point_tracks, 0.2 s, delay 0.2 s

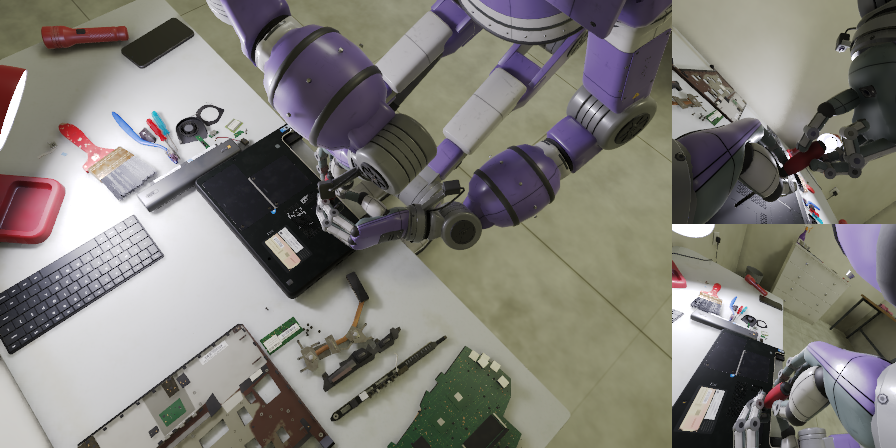R -1 -67 746, -8 48 87, -37 -83 42, 13, tips 16 33 124, 26 64 125, 5 58 124, -10 43 56. L -14 -44 789, -80 -56 24, 60 -67 45, 10, tips 16 -30 125, 22 -55 125, 4 -54 125, -10 -35 99. Base. Camera 788, 8 -45 -89
0: (341.7, 130.3, 0.641)
1: (338.4, 188.7, 0.739)
2: (330.7, 172.0, 0.753)
3: (0.016, 0.033, 0.124)
4: (0.026, 0.064, 0.125)
5: (0.005, 0.058, 0.124)
6: (-0.010, 0.043, 0.056)
10: (386.3, 237.2, 0.760)
11: (331.9, 190.5, 0.795)
12: (321.1, 202.1, 0.782)
13: (0.016, -0.030, 0.125)
14: (0.022, -0.055, 0.125)
15: (0.004, -0.054, 0.125)
16: (-0.010, -0.035, 0.099)
base: (0.000, 0.000, 0.000)

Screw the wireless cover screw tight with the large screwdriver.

0: (341.5, 131.5, 0.643)
1: (340.3, 193.6, 0.738)
2: (328.6, 169.0, 0.758)
3: (0.016, 0.023, 0.124)
4: (0.024, 0.074, 0.125)
5: (0.005, 0.071, 0.125)
6: (-0.010, 0.042, 0.060)
10: (386.2, 237.4, 0.761)
11: (331.2, 191.3, 0.795)
12: (321.5, 201.6, 0.783)
13: (0.016, -0.030, 0.124)
14: (0.020, -0.049, 0.124)
15: (0.004, -0.054, 0.124)
